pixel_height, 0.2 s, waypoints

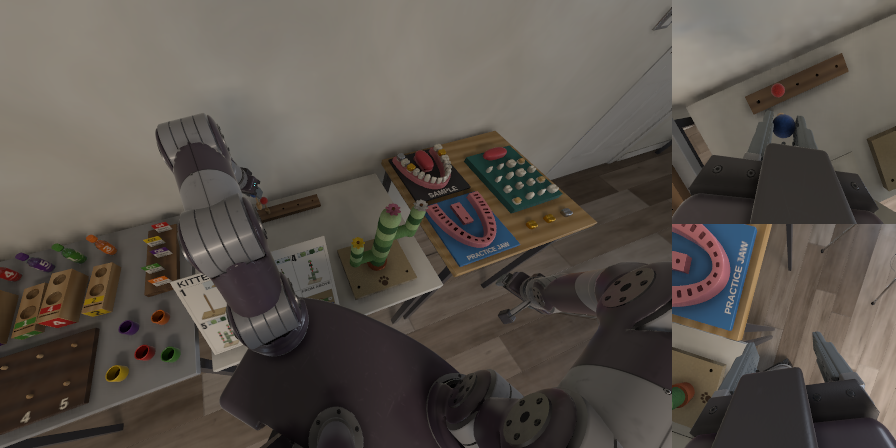R 492 673 219, 31 90 30, 71 -1 -70, 78. L -286 674 571, 9 92 38, 97 1 -25, 31. Base. Head 25 57. Camera 892, 0 84 55, 100 0 0

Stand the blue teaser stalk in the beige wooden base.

R516291219500500500500 L264194238500499500496 B500500500
